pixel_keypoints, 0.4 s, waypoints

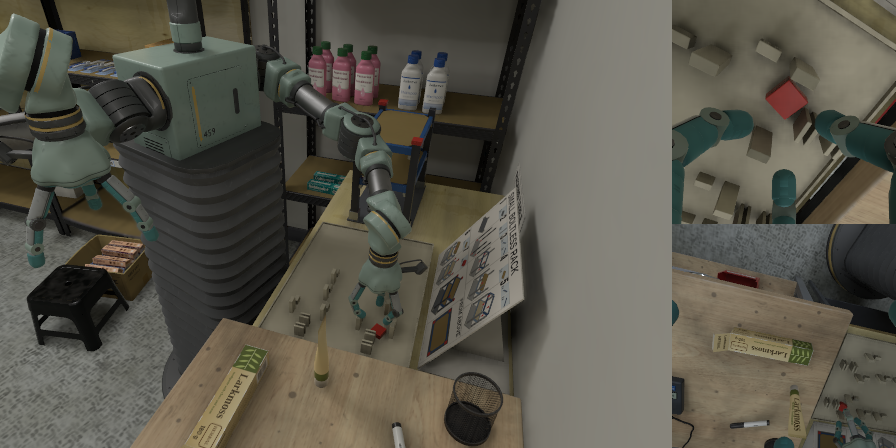R -350 7 615, -3 82 57, 56 -46 69, 142, tips 0 -82 147, 71 41 147, -71 41 147. L 91 197 957, -4 83 56, 66 44 -61, 48, tips 0 32 147, 28 -16 147, -27 -16 146. Base. Camera 781, 3 -82 -57

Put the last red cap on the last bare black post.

R233394500t500500500m500500500 L543598536548666535530644529i500500500m500500500 B500500500
